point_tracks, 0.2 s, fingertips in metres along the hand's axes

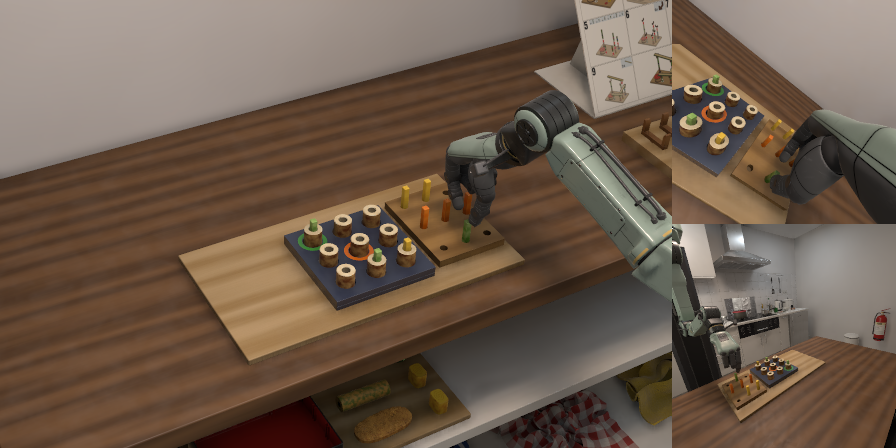R 206 -25 1759, -3 78 63, -48 -56 67, 12, tips 19 34 149, 21 78 150, 8 52 89, -13 48 79. Camera 1174, 3 -78 -63
0: (474.4, 143.9, 1.683)
1: (471.9, 212.5, 1.748)
2: (460.3, 201.2, 1.769)
3 thumb: (0.019, 0.034, 0.149)
4 index: (0.021, 0.078, 0.150)
5 middle: (0.008, 0.052, 0.089)
6 ring: (-0.013, 0.048, 0.079)

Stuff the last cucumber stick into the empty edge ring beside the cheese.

0: (477.5, 145.3, 1.689)
1: (475.0, 213.4, 1.754)
2: (463.7, 202.4, 1.775)
4 index: (0.020, 0.078, 0.150)
5 middle: (0.008, 0.053, 0.089)
